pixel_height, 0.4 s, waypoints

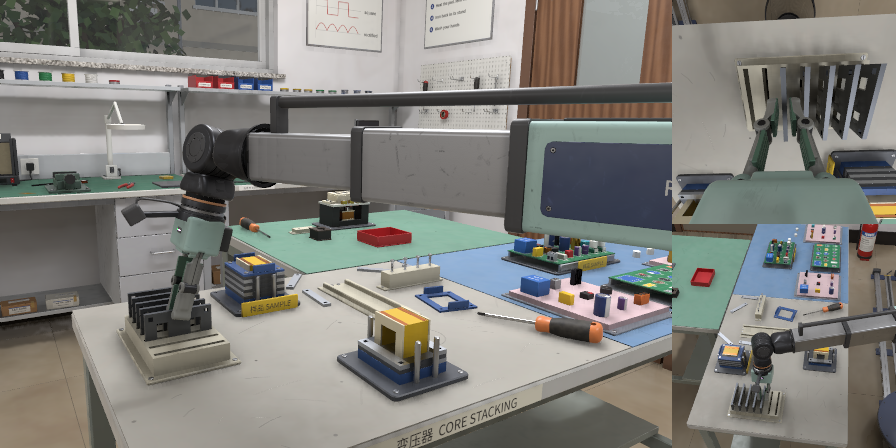R -221 271 756, -22 96 -14, -52 0 85, 14. Base. Camera 343, 0 19 98, 100 -2 0

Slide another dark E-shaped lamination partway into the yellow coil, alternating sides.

R179305073500501500487 B500500500
